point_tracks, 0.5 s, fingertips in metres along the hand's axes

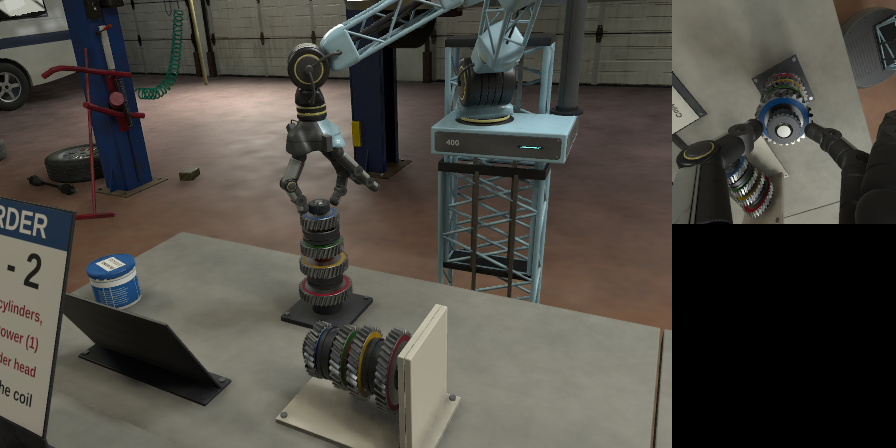R -37 -51 1213, 6 92 40, 86 -25 44, 53, tips 0 -39 176, 30 122 159, 0 37 178, -30 123 159. Base. Camera 1628, -7 -92 -40
0: (313.4, 144.2, 1.165)
1: (302.6, 203.0, 1.197)
2: (332.6, 194.9, 1.229)
3 thumb: (0.000, -0.039, 0.176)
4 index: (0.030, 0.122, 0.159)
5 middle: (0.000, 0.037, 0.178)
6 ring: (-0.030, 0.123, 0.159)
base: (0.000, 0.000, 0.000)

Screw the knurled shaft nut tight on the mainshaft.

0: (313.5, 144.2, 1.166)
1: (315.5, 205.3, 1.180)
2: (319.7, 192.8, 1.247)
4 index: (0.030, 0.125, 0.156)
5 middle: (0.000, 0.038, 0.178)
6 ring: (-0.030, 0.125, 0.157)
